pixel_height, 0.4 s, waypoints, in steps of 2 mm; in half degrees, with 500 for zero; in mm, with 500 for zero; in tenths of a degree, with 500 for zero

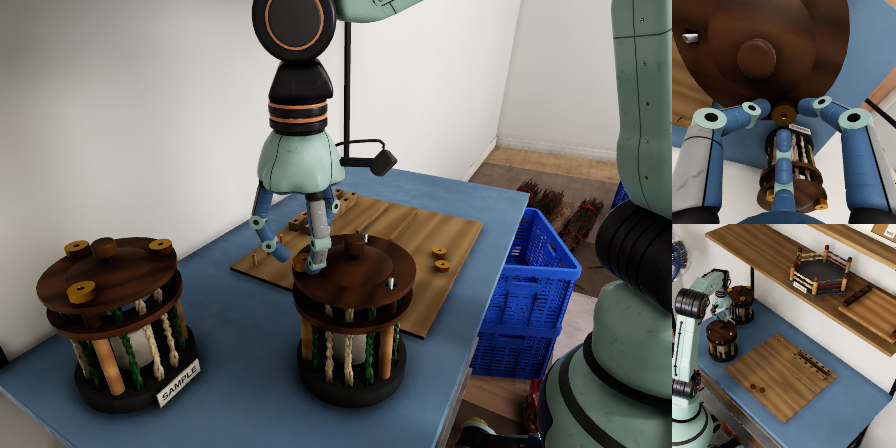R -39 257 416, 0 100 -1, -58 -1 -82, 34, tips 0 -24 147, 22 12 147, -22 12 147. Base. Camera 1258, 0 47 88, 100 0 0

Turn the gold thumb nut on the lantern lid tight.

R303251500501390500501t500501500i500500500m500500500 B500500500
